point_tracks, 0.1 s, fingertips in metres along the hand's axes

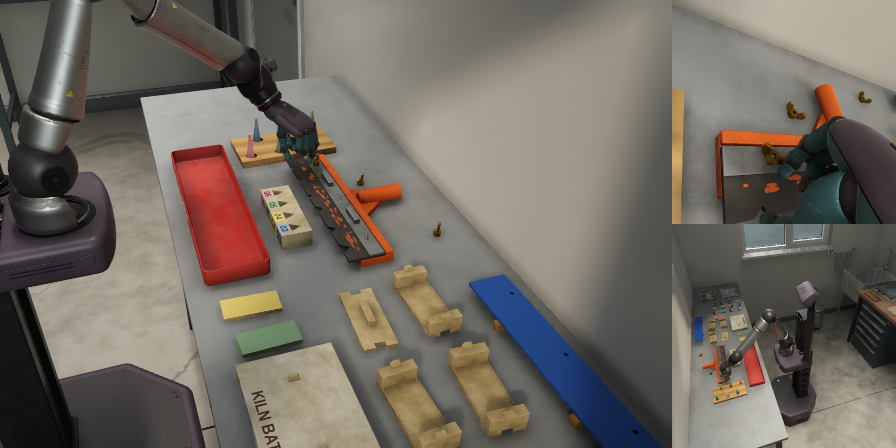R -83 -150 1427, -1 82 57, 97 15 -20, 20, tips 15 23 125, 15 71 126, 6 44 74, -10 40 66, -21 39 60. Base. Camera 1578, 1 -83 -56
0: (296.4, 105.2, 1.359)
1: (289.2, 154.3, 1.431)
2: (306.4, 156.5, 1.423)
3 thumb: (0.015, 0.023, 0.125)
4 index: (0.015, 0.071, 0.126)
5 middle: (0.006, 0.044, 0.074)
6 ring: (-0.010, 0.040, 0.066)
7 little: (-0.021, 0.039, 0.060)
base: (0.000, 0.000, 0.000)

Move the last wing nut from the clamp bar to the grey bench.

0: (302.4, 106.5, 1.355)
1: (294.9, 155.5, 1.427)
2: (312.0, 158.0, 1.418)
3 thumb: (0.015, 0.022, 0.124)
